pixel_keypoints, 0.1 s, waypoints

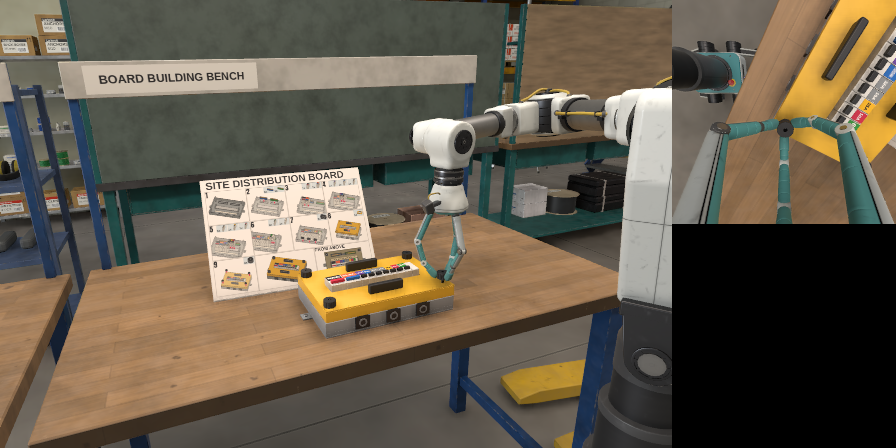R 237 109 991, 3 95 30, -33 -28 90, 19, tips 0 -15 198, 15 9 199, -12 8 199. Base. Camera 497, -3 -95 -30

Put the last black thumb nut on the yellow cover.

R608499503608580510602573496t501512496i478489491m521489492 B500499500
